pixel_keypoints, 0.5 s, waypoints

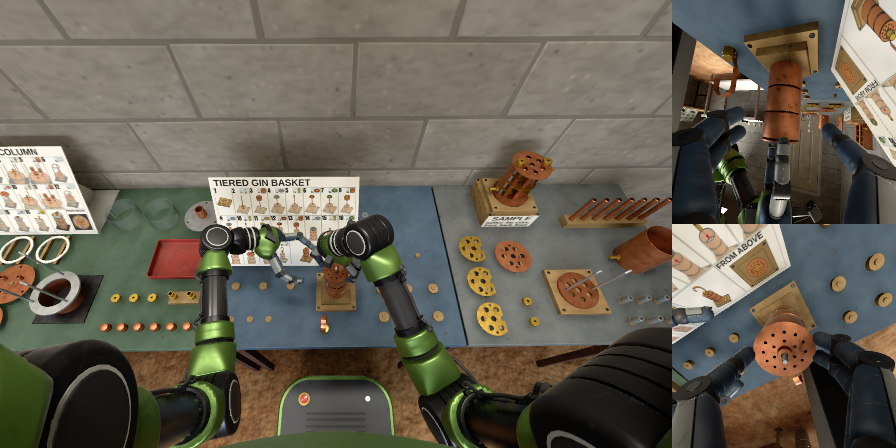R 0 117 792, 0 53 85, 91 35 -22, 62, tips 0 -40 145, 12 39 147, -12 39 147. L -85 106 831, 81 51 28, 33 -80 50, 85, tips 0 52 146, 12 -50 147, -12 -50 147. Base. Head 0 58. Camera 912, 0 -53 -85

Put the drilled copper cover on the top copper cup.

R499534500476551507522580493t500472502i500528502m500530501 L430524500475530502460583497t500500500i500500500m500500500 B500500500
